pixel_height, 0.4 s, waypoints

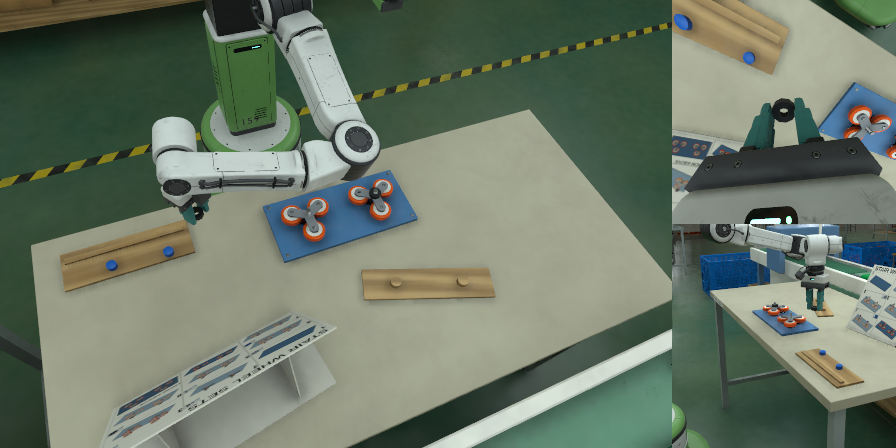R -237 876 555, 0 100 -1, 54 1 84, 31. Base. Camera 1041, 7 85 52, 100 -8 0

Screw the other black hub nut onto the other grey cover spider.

R243201165501445500470 B500500500
